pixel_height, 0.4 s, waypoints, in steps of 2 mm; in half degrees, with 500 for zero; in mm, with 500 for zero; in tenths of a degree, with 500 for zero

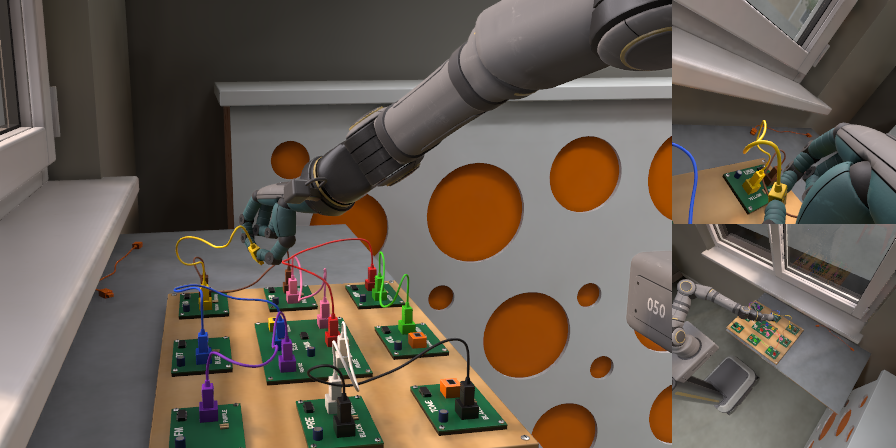R -93 222 826, -38 92 10, -56 -32 76, 3, tips 15 27 90, 16 48 92, 6 37 53. Base. Camera 1133, 0 22 98, 100 1 0

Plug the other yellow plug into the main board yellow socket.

R256267449473523522497t501504498i500496499m500500500
